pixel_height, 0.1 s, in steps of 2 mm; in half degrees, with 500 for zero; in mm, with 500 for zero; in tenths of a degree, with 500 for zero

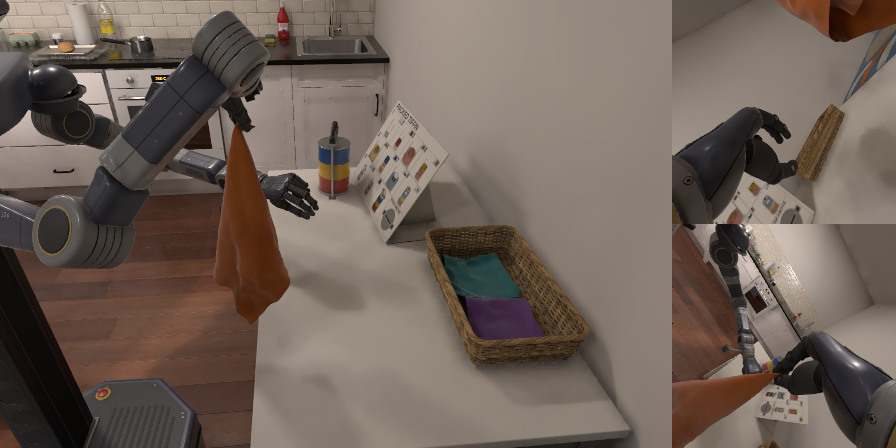R -154 282 733, 13 89 43, -42 -34 84, 0, tips 14 38 126, 24 47 125, 8 49 126, -10 43 56, -22 42 51. L -65 603 959, 82 55 -18, -36 73 58, 35, tips 15 -22 124, 24 -72 125, 6 -72 125, -10 -40 66, -21 -39 59. Base. Camera 1604, 0 55 83, 100 0 0

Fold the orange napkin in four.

R241119661t503526489i497492497m496488493r500500500l501499500 L303208506486505499500t500500500i500501500m500501500l500500500 B500500500
